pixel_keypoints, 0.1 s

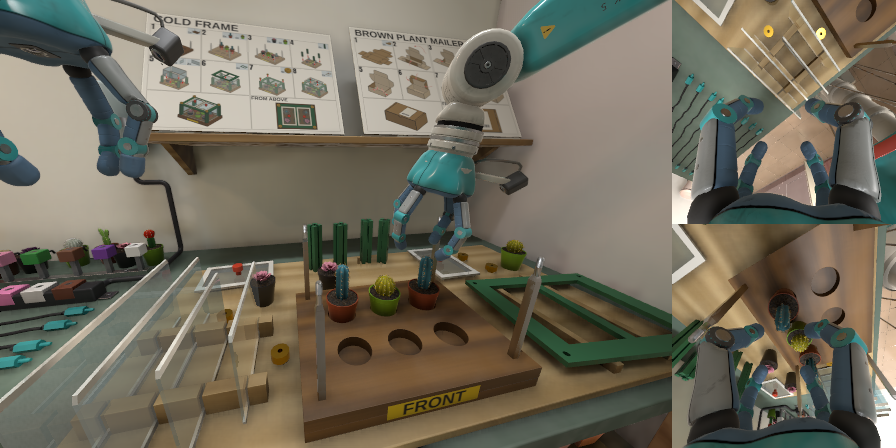R 125 23 337, -18 92 36, -84 4 -54, 60, tips 0 -37 123, 38 0 123, 0 37 123, -37 0 123. L -208 -48 176, 0 96 29, 97 -7 22, 63, tips 0 39 123, 38 0 123, 0 -38 123, -38 0 123. Base. Camera 1110, 0 -96 -29

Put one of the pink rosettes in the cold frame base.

R575376551575493541541503526t500500500i500500500m500500500r500500500 L173129503301408504165409499t500500500i500500500m500500500r500500500 B500500500
